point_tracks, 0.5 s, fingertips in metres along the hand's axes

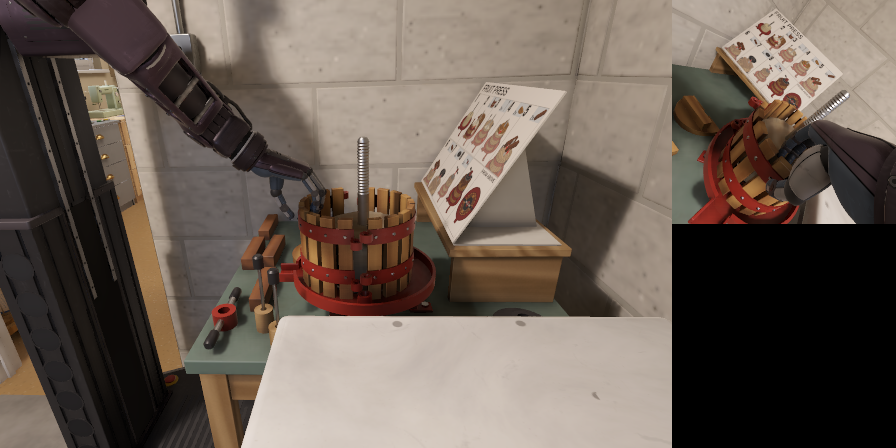R -58 -24 645, 21 89 40, 96 -27 8, 27, tips 12 19 104, 18 60 105, 3 59 105, -10 60 102, -24 62 92. Base. Camera 423, -3 -93 -38
0: (281.6, 139.5, 0.597)
1: (287.1, 212.4, 0.643)
2: (314.2, 205.0, 0.647)
3 thumb: (0.012, 0.019, 0.104)
4 index: (0.018, 0.060, 0.105)
5 middle: (0.003, 0.059, 0.105)
6 ring: (-0.010, 0.060, 0.102)
7 little: (-0.024, 0.062, 0.092)
base: (0.000, 0.000, 0.000)

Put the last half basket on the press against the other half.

0: (282.3, 148.1, 0.602)
1: (289.3, 219.4, 0.649)
2: (313.1, 212.8, 0.652)
3 thumb: (0.012, 0.024, 0.104)
4 index: (0.018, 0.055, 0.105)
5 middle: (0.003, 0.054, 0.105)
6 ring: (-0.010, 0.055, 0.102)
7 little: (-0.024, 0.057, 0.092)
